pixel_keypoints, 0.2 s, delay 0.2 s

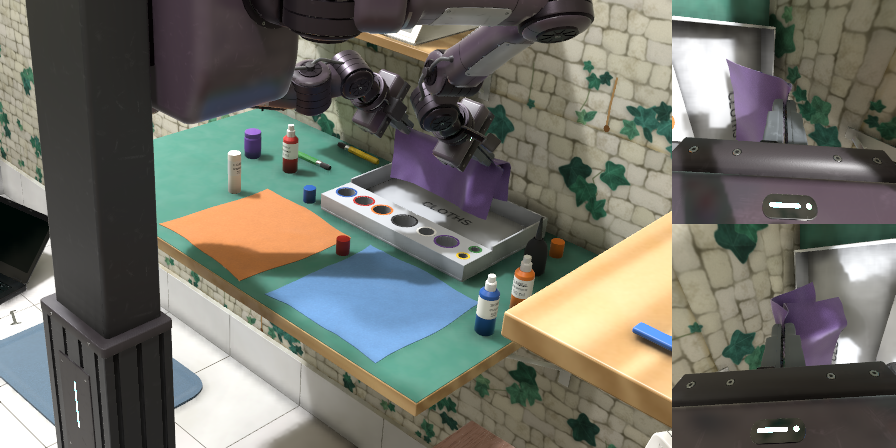R 264 -119 1680, 51 34 79, -50 87 -5, 2. L 131 -186 1796, 51 34 79, 50 -86 5, 2. Base. Camera 852, 5 -88 -48

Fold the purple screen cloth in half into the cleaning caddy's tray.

R639364530667397528662409529 L557318528588352527584363527 B500500500
